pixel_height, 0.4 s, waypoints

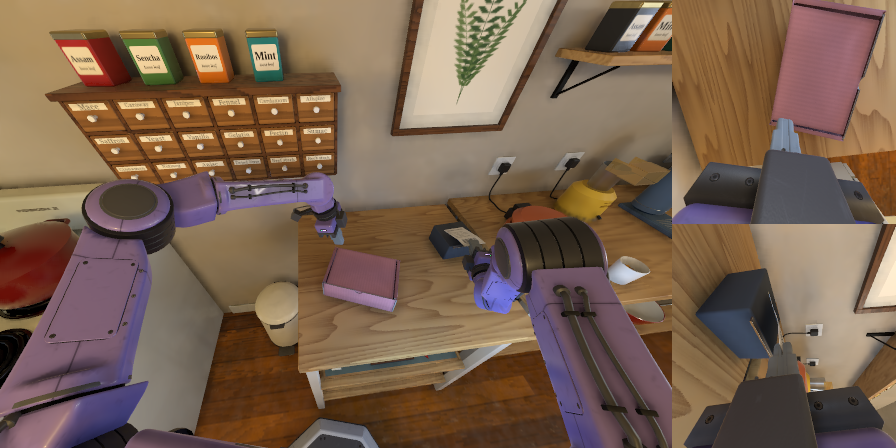R 452 557 487, 25 15 96, -3 -99 17, 0. L 8 514 467, 27 96 7, -24 14 -96, 0. Base. Camera 663, 0 69 72, 100 0 0

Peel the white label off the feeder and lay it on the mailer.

R477237137500500500499 L338239151500500500500 B500500500
